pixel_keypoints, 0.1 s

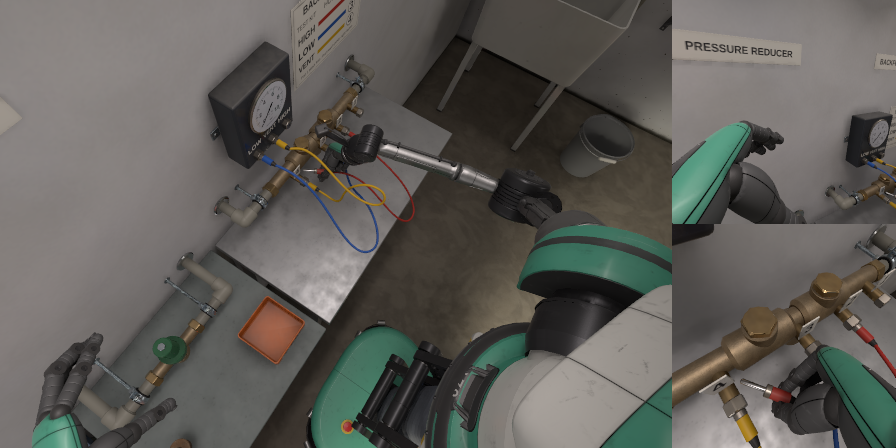R -36 -128 1004, -46 64 62, -4 -71 71, 0, tips 15 41 124, 19 51 126, 6 44 68, -10 40 60, -21 39 55. L -247 183 451, 18 -40 90, 68 71 18, 96, tips 15 12 123, 21 -106 124, 4 -106 125, -13 -107 122, -28 -104 102. Base. Camera 990, 7 -40 -91

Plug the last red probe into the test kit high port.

R507375500t502515494i500485494m500500497r500501497l500501498 L206867500 B500500500
